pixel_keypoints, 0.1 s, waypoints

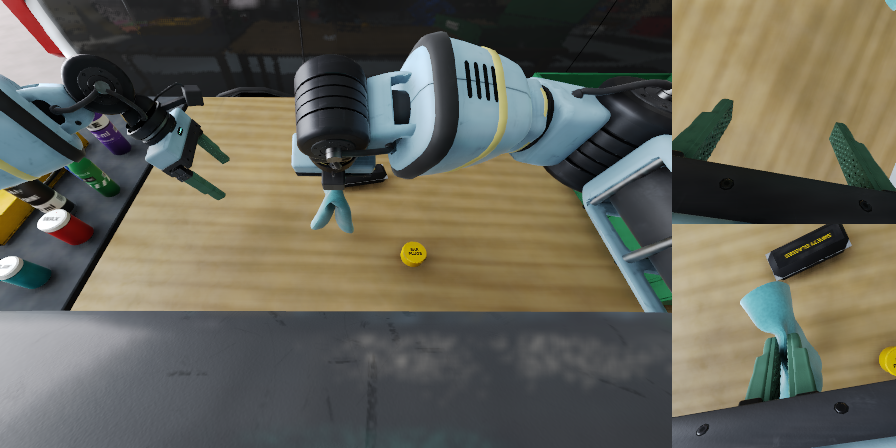R -1 -88 437, 1 9 100, 100 2 -1, 9. L -240 -102 497, 42 43 80, 16 83 -53, 93. Base. Head 0 58. Camera 517, 0 -53 -85

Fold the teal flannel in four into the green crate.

R497387501492427501505427501 L327362500 B500500500
